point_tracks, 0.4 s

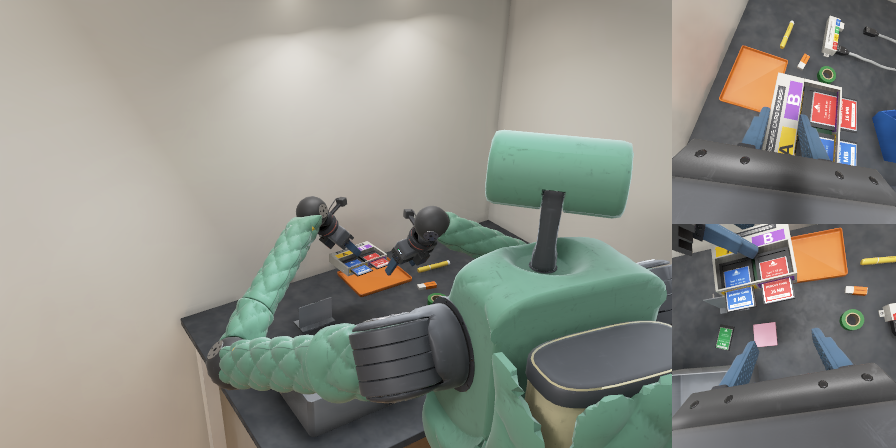R 180 116 1764, -29 56 77, 82 -27 51, 75. L 48 73 1900, 55 51 66, 55 38 -75, 39. Base. Camera 1150, -2 -89 -46
0: (417.1, 241.3, 1.672)
1: (386.8, 270.1, 1.740)
2: (413.1, 259.6, 1.788)
10: (328.7, 227.2, 1.820)
11: (356.9, 251.7, 1.877)
12: (345.6, 243.6, 1.922)
base: (0.000, 0.000, 0.000)

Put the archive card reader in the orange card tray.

0: (455.9, 237.1, 1.697)
1: (421.9, 265.2, 1.761)
2: (448.0, 253.4, 1.818)
10: (339.5, 219.9, 1.921)
11: (364.9, 242.7, 1.982)
12: (355.9, 236.3, 2.019)
base: (0.000, 0.000, 0.001)
